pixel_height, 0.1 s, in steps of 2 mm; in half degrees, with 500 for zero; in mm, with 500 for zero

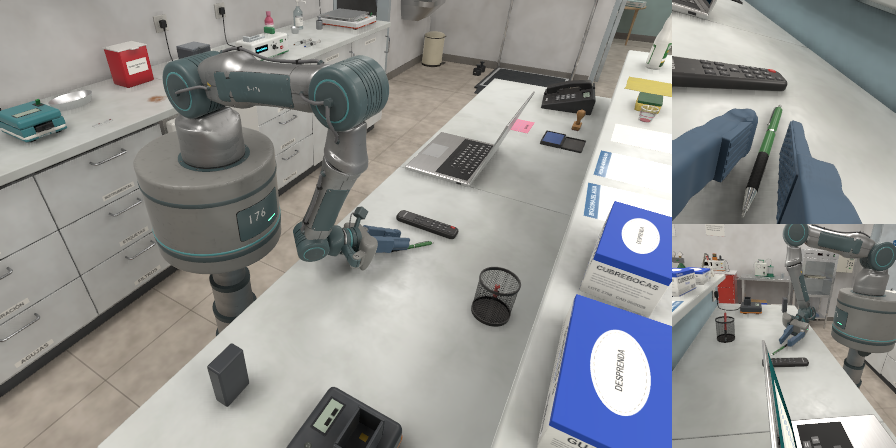R 171 681 852, 91 27 30, 34 -11 -93, 23. Camera 1613, 0 59 81, 100 0 0

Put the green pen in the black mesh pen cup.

R402243463500500500500
